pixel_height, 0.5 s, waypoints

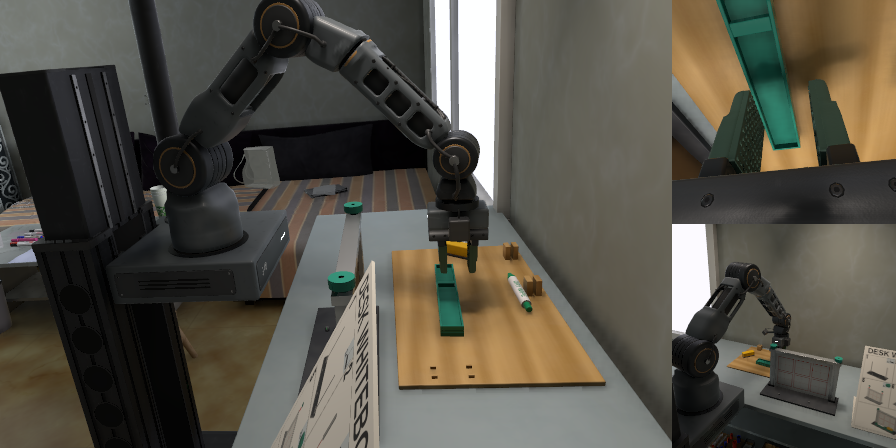R 178 362 790, 0 100 0, 99 0 -14, 36. Base. Camera 446, -3 33 94, 100 9 0

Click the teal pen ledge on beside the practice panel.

R456288031500500500478 B500500500
